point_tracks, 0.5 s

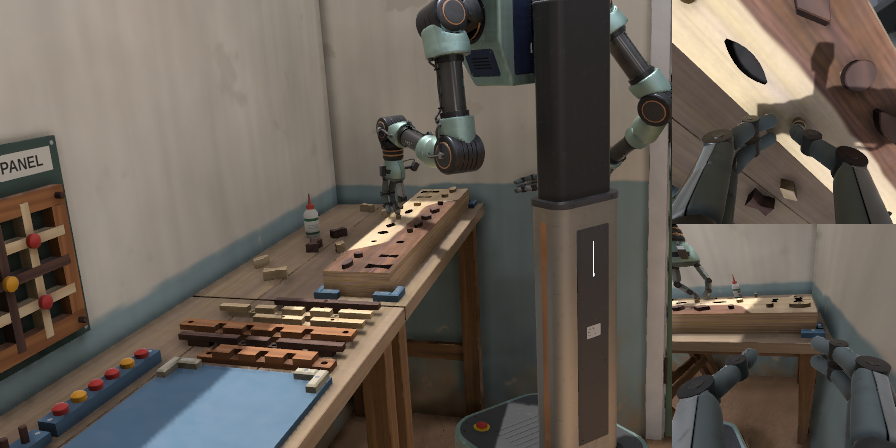R 584 -117 2211, -92 23 31, 26 -25 93, 58, tips 0 -38 146, 12 37 147, -12 37 147. L 171 -44 2018, 6 96 28, 39 23 -89, 13, tips 0 15 144, 12 -16 147, -12 -16 147. Base. Camera 534, -9 -97 -23
0: (557.6, 176.8, 2.174)
1: (518.8, 188.6, 2.175)
2: (519.1, 183.7, 2.248)
3: (0.000, -0.038, 0.146)
4: (0.012, 0.037, 0.147)
5: (-0.012, 0.037, 0.147)
10: (392.6, 167.2, 1.984)
11: (396.8, 209.1, 2.003)
12: (391.4, 206.6, 2.032)
13: (0.000, 0.015, 0.144)
14: (0.012, -0.016, 0.147)
15: (-0.012, -0.016, 0.147)
base: (0.000, 0.000, 0.000)

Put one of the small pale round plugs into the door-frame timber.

0: (557.6, 176.8, 2.173)
1: (518.8, 188.6, 2.174)
2: (519.0, 183.7, 2.247)
10: (391.5, 166.6, 1.989)
11: (398.0, 209.4, 1.996)
12: (388.2, 204.9, 2.050)
13: (0.000, 0.034, 0.146)
14: (0.012, -0.027, 0.147)
15: (-0.012, -0.027, 0.147)
